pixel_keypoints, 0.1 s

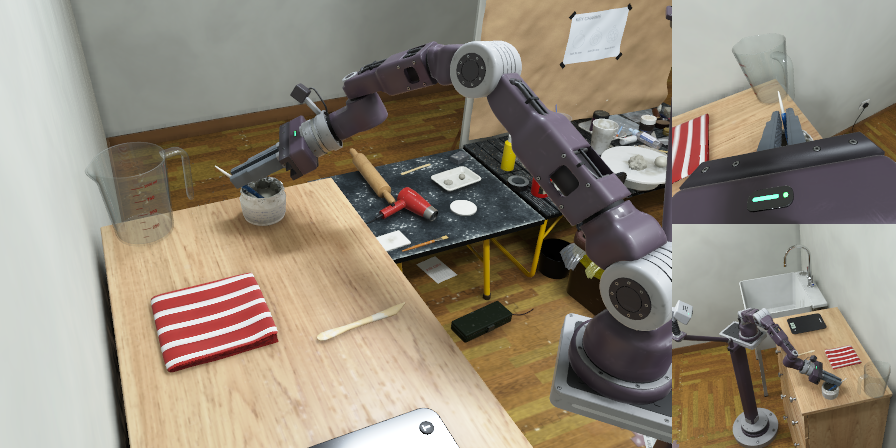R -170 -84 1059, -88 40 27, -6 -64 77, 11. Camera 641, -1 -81 -59

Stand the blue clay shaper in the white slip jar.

R461384500403439496404417504
